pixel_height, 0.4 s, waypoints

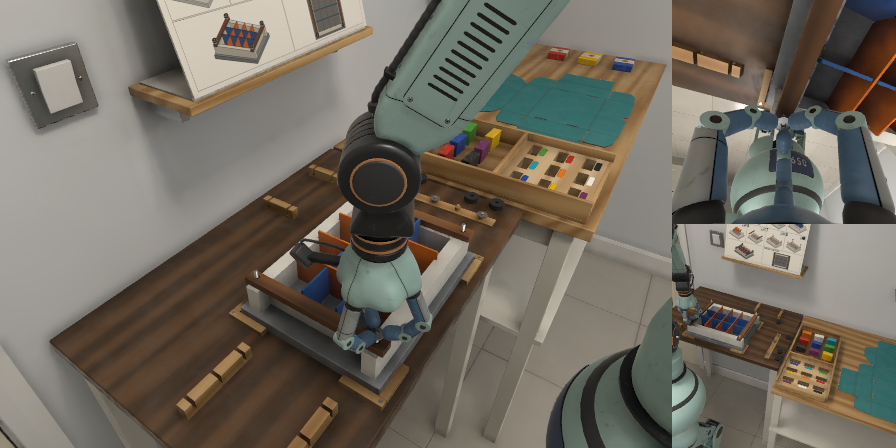R 44 463 374, 3 100 2, 73 -3 68, 14, tips 0 -16 132, 13 7 133, -12 7 133. Base. Camera 554, -1 61 79, 100 2 0

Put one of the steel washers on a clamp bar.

R376335086500500500486t500502498i496498498m504498497 B500500500
